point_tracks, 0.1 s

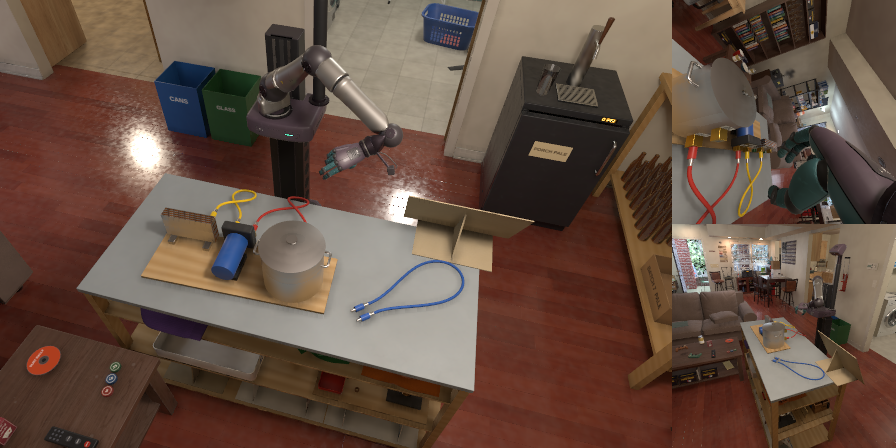R -19 -171 1487, -61 32 73, -67 29 -68, 40, tips 15 19 125, 24 74 125, 6 75 125, -10 40 66, -21 39 60. Base. Camera 1325, 4 -66 -75
0: (351.9, 156.8, 1.399)
1: (335.4, 170.2, 1.507)
2: (323.1, 173.9, 1.466)
3: (0.015, 0.019, 0.125)
4: (0.024, 0.074, 0.125)
5: (0.006, 0.075, 0.125)
6: (-0.010, 0.040, 0.066)
7: (-0.021, 0.039, 0.060)
base: (0.000, 0.000, 0.000)

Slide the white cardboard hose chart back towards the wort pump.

0: (351.7, 156.8, 1.399)
1: (335.2, 170.2, 1.507)
2: (322.9, 173.9, 1.466)
base: (-0.001, 0.003, 0.000)
